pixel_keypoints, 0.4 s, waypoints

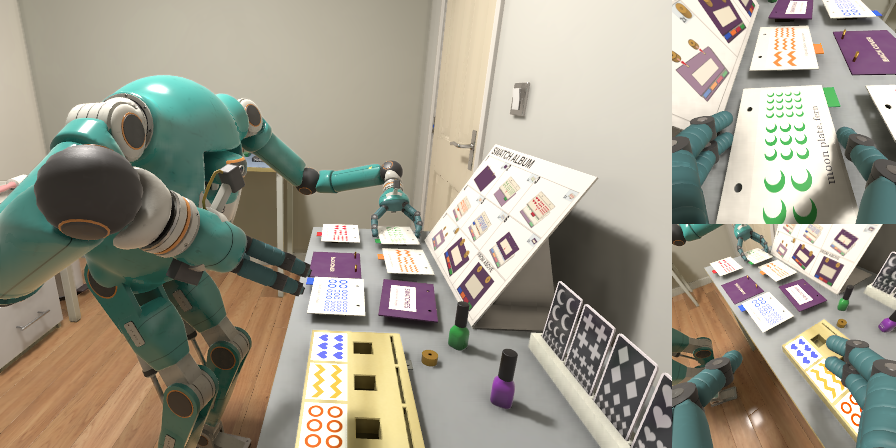R -86 55 506, 45 34 83, 82 21 -53, 83, tips 0 -51 145, 12 49 147, -12 49 147. L 172 22 1127, -2 80 -60, -100 3 6, 102, tips 0 61 146, 12 -57 146, -12 -58 146. Base. Camera 388, 3 -95 -31

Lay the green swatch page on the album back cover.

R363518501403547503463580498t500500500i500499500m500499500 L556458498539507497580505497t500498500i500502500m500503500 B500500500
